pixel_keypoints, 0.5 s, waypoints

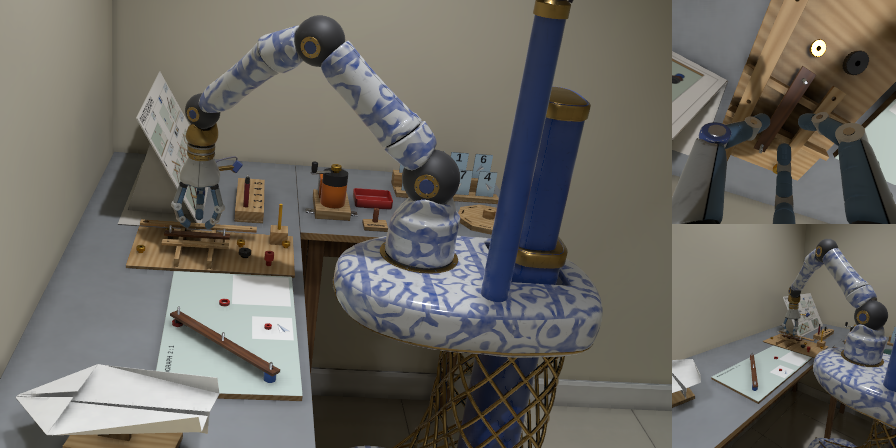R -307 -11 1907, -10 91 41, 7 42 -91, 38, tips 0 -27 147, 23 14 147, -23 14 146. Base. Camera 862, 10 -91 -40

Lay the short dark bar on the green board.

R363438508362503509360520506t500499499i499500500m500500500 B500500500
